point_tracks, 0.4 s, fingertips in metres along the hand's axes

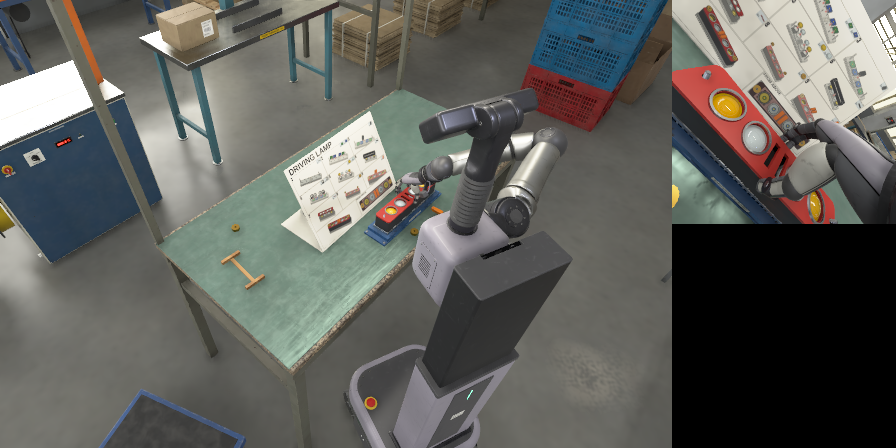R 243 -93 1494, 1 67 74, -74 -50 45, 52, tips 12 8 105, 20 72 105, 5 72 105, -9 36 47. Base. Camera 1915, 1 -68 -74
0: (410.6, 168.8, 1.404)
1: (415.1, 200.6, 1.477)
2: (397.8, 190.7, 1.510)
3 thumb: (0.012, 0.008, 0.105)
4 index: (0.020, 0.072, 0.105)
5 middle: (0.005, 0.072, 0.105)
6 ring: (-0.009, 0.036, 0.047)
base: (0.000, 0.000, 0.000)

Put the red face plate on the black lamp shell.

0: (410.3, 169.5, 1.406)
1: (414.9, 201.2, 1.479)
2: (397.5, 191.2, 1.512)
3 thumb: (0.012, 0.007, 0.105)
4 index: (0.020, 0.074, 0.105)
5 middle: (0.005, 0.074, 0.105)
